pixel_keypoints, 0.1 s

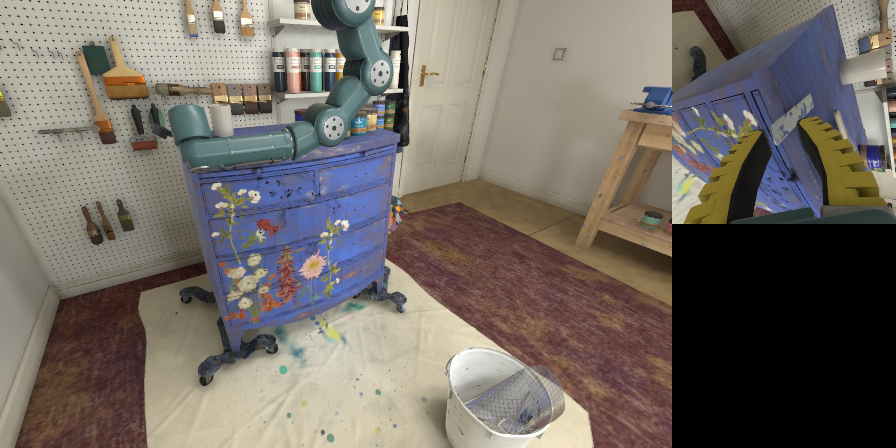R -354 -185 843, -26 6 96, -6 -100 4, 31. Base. Camera 1119, 1 -88 -47

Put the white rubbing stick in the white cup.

R363395501372414505370391497 B500500500
